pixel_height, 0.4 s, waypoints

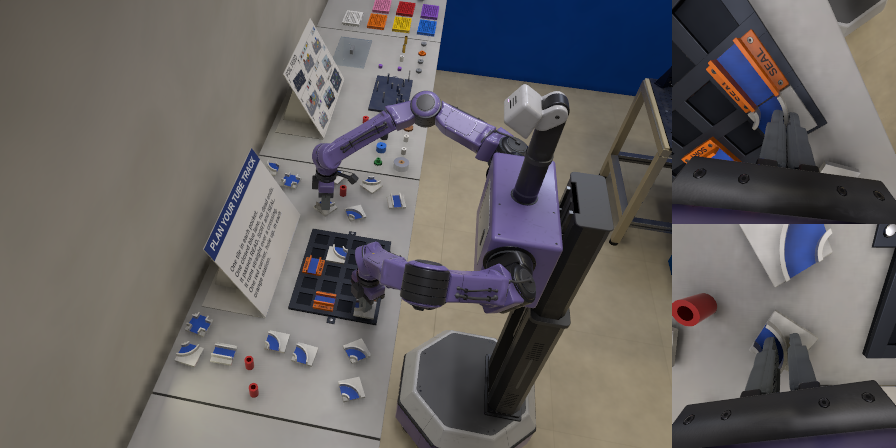R 8 1397 1408, -1 100 0, -1 0 -100, 16. L 127 1391 993, 0 100 0, 55 0 -84, 6. Base. Camera 1425, 2 73 69, 100 -3 0

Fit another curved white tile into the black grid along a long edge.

R324203029500500500484 L365305033500499500494 B500500500
